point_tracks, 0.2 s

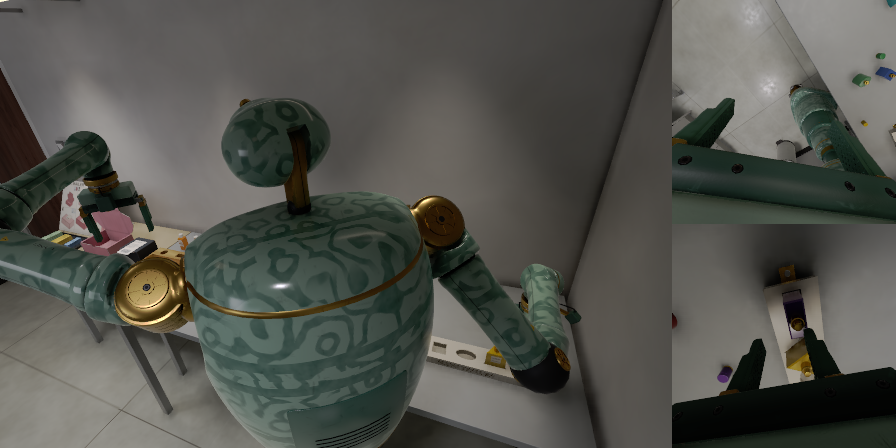R 523 323 947, 8 87 49, -38 48 -79, 46. L -537 19 871, 9 87 49, 95 -22 23, 110. Base. Camera 899, -8 -87 -49
0: (533.3, 307.4, 0.888)
1: (523.8, 331.3, 0.973)
2: (525.0, 349.1, 0.921)
10: (104.1, 186.8, 0.813)
11: (151.1, 224.6, 0.886)
12: (95.4, 236.2, 0.857)
base: (0.000, 0.000, 0.000)

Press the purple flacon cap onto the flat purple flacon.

0: (519.4, 294.1, 0.939)
1: (510.9, 317.3, 1.026)
2: (511.9, 334.3, 0.971)
10: (104.7, 186.6, 0.814)
11: (151.5, 224.4, 0.887)
12: (95.9, 235.9, 0.858)
